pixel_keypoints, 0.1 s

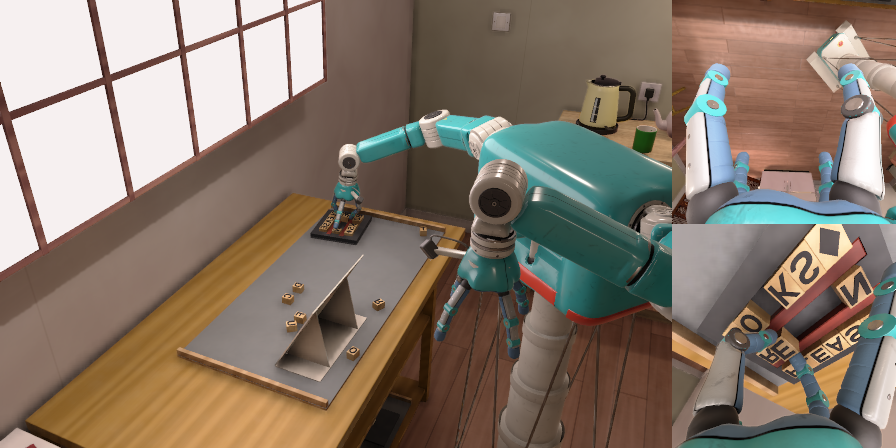R 31 -31 2069, -5 83 56, -94 -23 25, 22, tips 0 -19 124, 99 0 106, 0 17 123, -98 0 106. L 217 143 919, 2 87 50, -39 -45 80, 126, tips 0 73 123, 73 0 123, 0 -73 123, -73 0 123. Base. Camera 1043, -2 -87 -49

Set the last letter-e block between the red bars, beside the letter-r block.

R510438502512486502504484501t500506498i500500500m500491496r500500500 L653540500 B500500500
